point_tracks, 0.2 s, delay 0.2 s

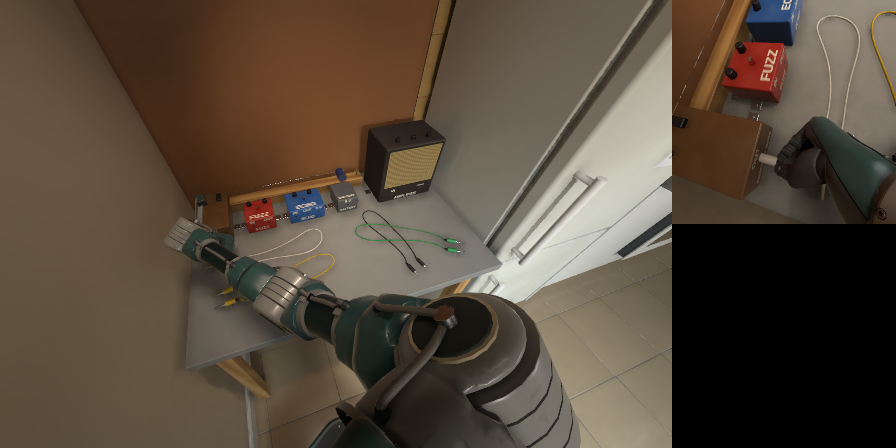R -391 60 823, -60 13 79, 79 20 58, 0, tips 14 39 124, 16 54 126, 7 44 65, -10 41 57, -21 41 52. Base. Head -46 47. Camera 685, 0 -68 -73
0: (223.9, 238.6, 0.728)
1: (210.9, 241.0, 0.817)
2: (217.5, 242.0, 0.828)
3: (0.014, 0.039, 0.124)
4: (0.016, 0.054, 0.126)
5: (0.007, 0.044, 0.065)
6: (-0.010, 0.041, 0.057)
7: (-0.021, 0.041, 0.052)
base: (0.000, 0.000, 0.000)
head: (-0.804, 0.824)

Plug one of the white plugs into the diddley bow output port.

0: (222.9, 235.2, 0.733)
1: (209.8, 237.7, 0.821)
2: (216.4, 238.7, 0.833)
3: (0.019, 0.071, 0.109)
4: (0.023, 0.021, 0.108)
5: (0.007, 0.045, 0.063)
6: (-0.011, 0.042, 0.056)
7: (-0.022, 0.041, 0.051)
base: (0.000, 0.000, 0.001)
